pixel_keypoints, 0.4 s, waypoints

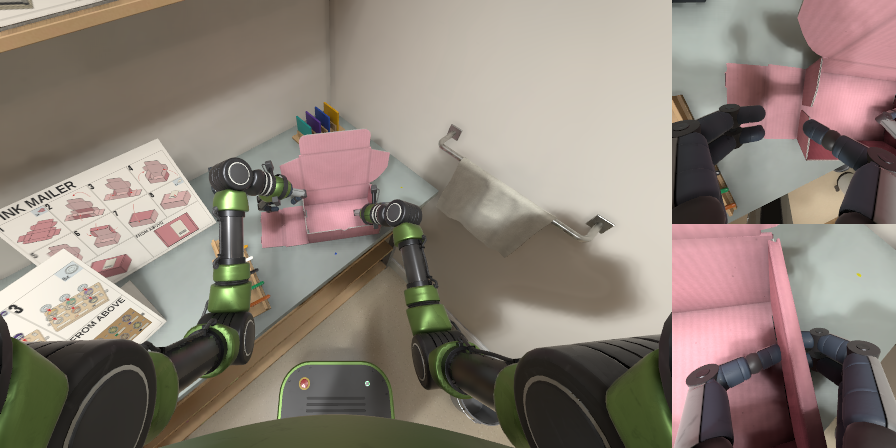R 126 -52 960, 8 -17 98, 99 -12 -10, 2, tips 0 -9 125, 12 11 130, -12 10 130. L -153 -58 836, 6 28 96, 98 -20 0, 37, tips 0 28 130, 12 -26 131, -12 -26 131. Base. Head 0 58. Camera 800, 0 -53 -85

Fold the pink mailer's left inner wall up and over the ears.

R538484503533478502536478503t500509497i500484488m500482487 L414474568434491559419495559t500500500i500500500m500500500 B500500500
